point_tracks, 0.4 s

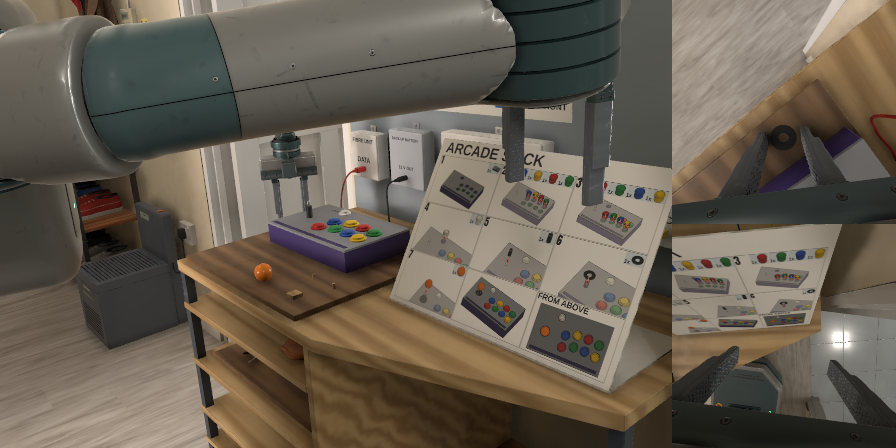R 266 -51 818, 8 95 31, 41 25 -88, 128. L -99 0 1561, 8 95 31, 99 -11 9, 47. Base. Camera 496, -8 -95 -31
0: (551.9, 83.5, 0.781)
1: (511.6, 170.8, 0.883)
2: (594.7, 194.2, 0.753)
10: (288.1, 173.7, 1.524)
11: (307.3, 221.4, 1.564)
12: (278.9, 224.5, 1.558)
base: (0.000, 0.000, 0.000)

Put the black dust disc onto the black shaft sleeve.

0: (552.1, 83.7, 0.782)
1: (511.7, 171.0, 0.883)
2: (594.8, 194.3, 0.753)
10: (287.7, 174.1, 1.524)
11: (297.0, 222.9, 1.562)
12: (288.5, 223.8, 1.560)
